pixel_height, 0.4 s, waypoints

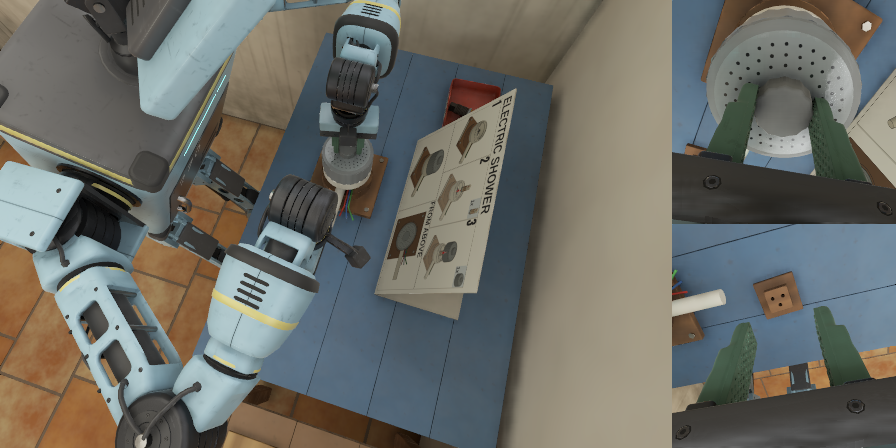R -47 682 195, 0 100 -1, -31 -1 -95, 44. L 15 762 456, -1 100 0, 100 1 -7, 38. Base. Camera 920, -1 94 34, 100 1 0

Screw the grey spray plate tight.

L347146158500500500513 B500500500
